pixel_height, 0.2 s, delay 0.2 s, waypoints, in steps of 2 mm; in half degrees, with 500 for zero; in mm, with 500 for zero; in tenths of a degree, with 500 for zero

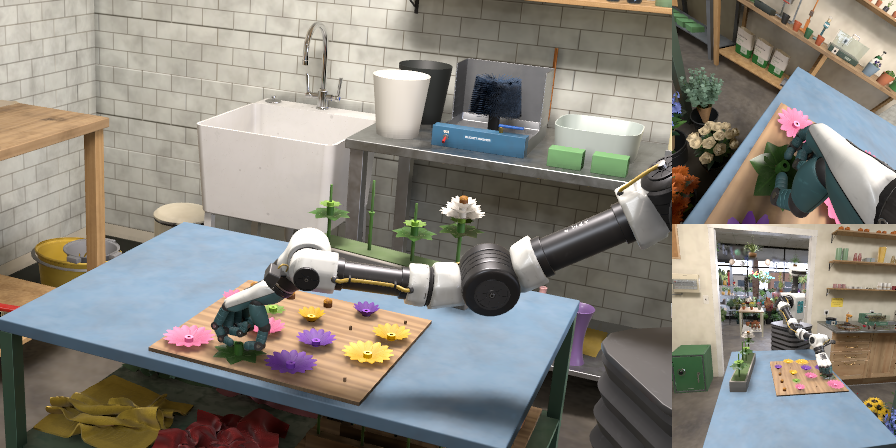R -128 785 1609, -7 98 -16, -92 0 38, 10, tips 17 30 107, 17 65 108, 6 44 74, -10 40 66, -21 39 60. Base. Camera 1702, 2 32 95, 100 -6 0

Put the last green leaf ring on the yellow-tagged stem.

R238349458500501500494t501503500i501493500m500500500r500501499l500500500 B500500500
